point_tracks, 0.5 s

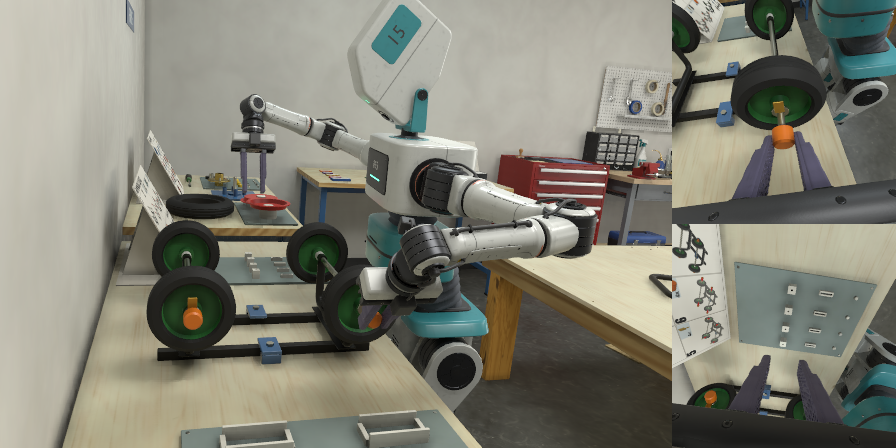R -243 -104 1736, 4 98 -19, 96 2 28, 41. L 69 176 1070, -24 53 81, 96 1 28, 31. Base. Camera 533, 8 -97 -22
0: (252.2, 148.9, 1.759)
1: (242.4, 187.4, 1.727)
2: (262.9, 188.0, 1.744)
10: (394.1, 290.6, 0.972)
11: (386.2, 319.1, 1.077)
12: (360.0, 320.2, 1.063)
base: (0.000, 0.000, 0.000)

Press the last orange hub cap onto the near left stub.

0: (252.2, 149.0, 1.759)
1: (242.5, 187.5, 1.727)
2: (263.0, 188.1, 1.744)
10: (389.2, 284.7, 0.996)
11: (374.3, 313.2, 1.096)
12: (363.9, 313.6, 1.091)
